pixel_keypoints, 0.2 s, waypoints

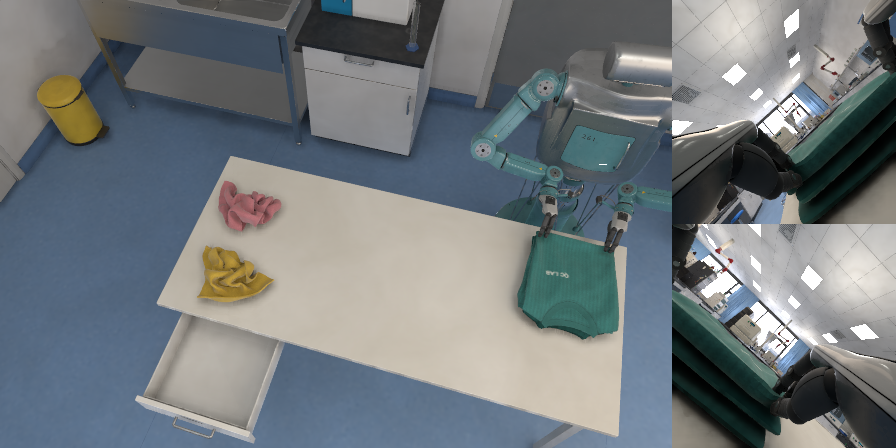R 762 34 2053, -19 95 26, -23 21 -95, 2, tips 12 35 125, 22 51 126, 2 53 128. L 977 86 2013, -25 93 27, 29 -20 94, 1, tips 19 -36 125, 22 -52 126, 5 -50 127. Base. Camera 2678, -3 -52 -85

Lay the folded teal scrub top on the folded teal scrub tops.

R715466500705510506706514494t504485499i499521501m501518498 L782488500767532507770537493t496516500i499481501m499479499 B500500500
